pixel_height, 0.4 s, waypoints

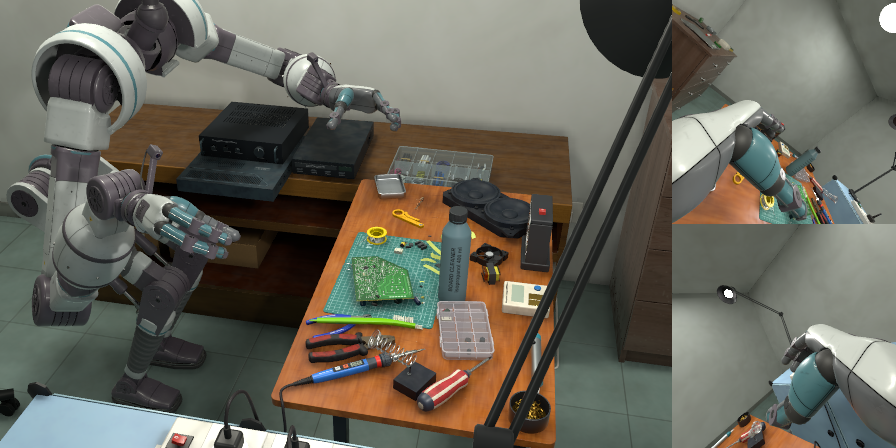R -201 672 1019, 92 35 -18, -1 -43 -90, 77, tips 22 7 153, 30 106 155, 6 101 155. L 46 723 1579, 0 14 -99, -100 6 1, 119, tips 21 14 152, 30 -130 154, 6 -130 154. Camera 937, -1 54 84, 100 2 0

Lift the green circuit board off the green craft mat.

R258259227493508534470t500517500i500482500m500488500 L366148193516497499500t500500500i500500500m500500500
